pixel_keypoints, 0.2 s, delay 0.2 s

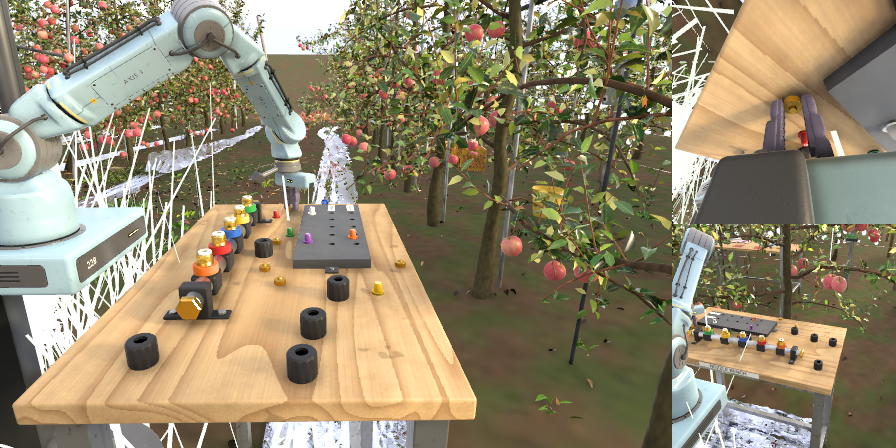R -125 -52 1126, 0 95 30, 83 16 -54, 18. Camera 1155, 0 -95 -30

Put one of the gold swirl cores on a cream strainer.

R444378469442447467451449472
